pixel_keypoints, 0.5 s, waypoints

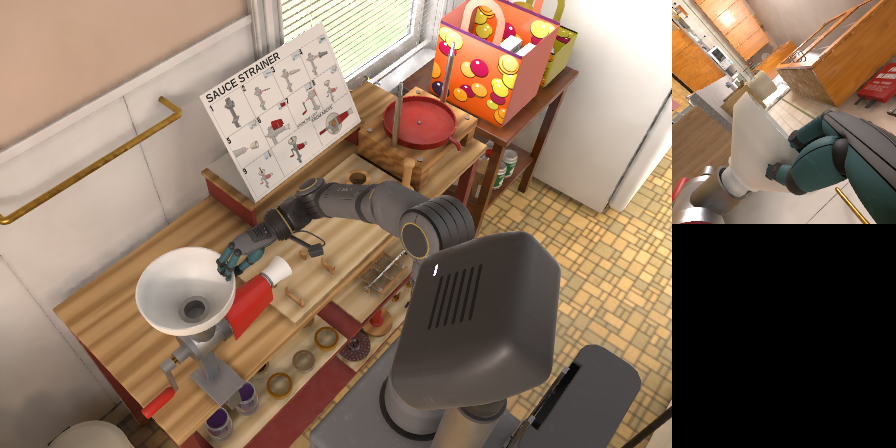R -199 95 1073, -54 75 39, -64 -6 -77, 0, tips 14 34 103, 18 42 104, 5 43 104. Base. Camera 1220, 1 -63 -78

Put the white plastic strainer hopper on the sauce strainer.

R426515518399585517391585517t504530482i498483490m499488493 B500500500
